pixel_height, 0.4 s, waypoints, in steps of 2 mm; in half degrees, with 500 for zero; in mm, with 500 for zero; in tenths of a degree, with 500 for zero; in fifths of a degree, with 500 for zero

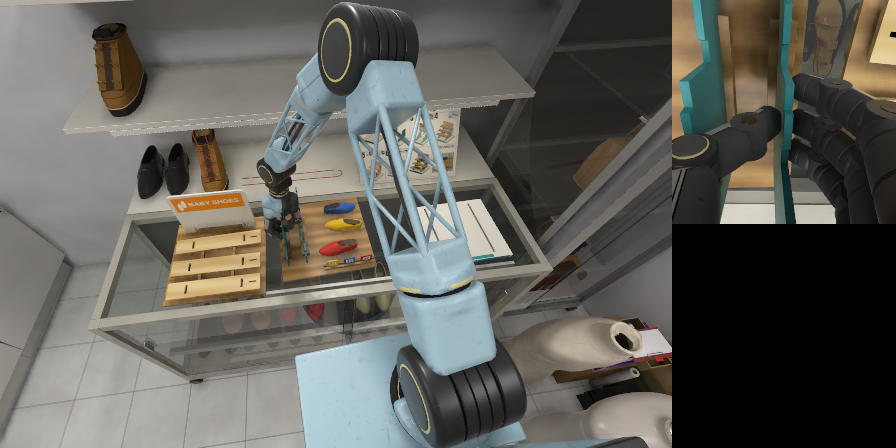R -184 872 634, -7 100 -2, -98 -7 -20, 1, tips 0 -13 176, 30 12 178, 0 12 178, -30 12 178. Base. Head -12 53. Camera 1870, 0 80 60, 100 0 0

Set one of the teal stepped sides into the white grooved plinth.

R282225503500500500499t500524487i500487494m500487494r500487494
